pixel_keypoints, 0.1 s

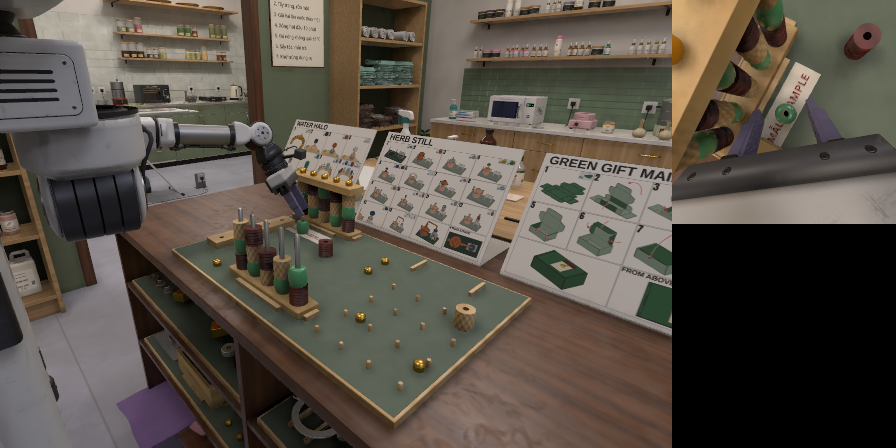R -95 -42 1062, 49 83 26, -11 36 -93, 56. Base. Camera 431, 1 -93 -36

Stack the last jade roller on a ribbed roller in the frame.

R443425503467474502462488503 B500500500
